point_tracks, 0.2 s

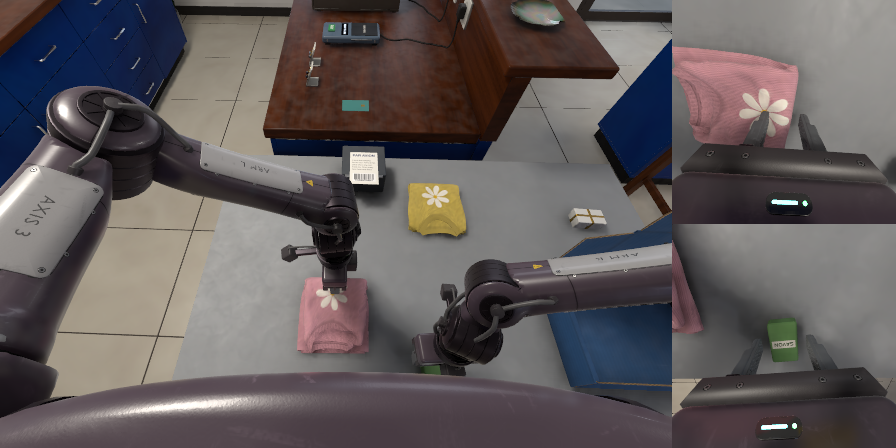R 196 269 632, 1 53 85, 100 -4 2, 62. L -2 126 721, 0 53 84, 0 -84 53, 43. Base. Head 0 57. Camera 716, 0 -54 -84
0: (451.1, 345.1, 0.531)
1: (412.3, 358.3, 0.631)
2: (453.2, 356.2, 0.633)
10: (333.6, 254.4, 0.620)
11: (333.9, 265.5, 0.738)
12: (333.9, 291.2, 0.704)
base: (0.000, 0.000, 0.000)
head: (-0.001, 1.000)

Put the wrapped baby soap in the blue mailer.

0: (448.3, 346.6, 0.542)
1: (410.5, 359.2, 0.643)
2: (450.6, 357.2, 0.645)
10: (333.3, 258.4, 0.635)
11: (333.8, 268.4, 0.753)
12: (333.8, 294.0, 0.719)
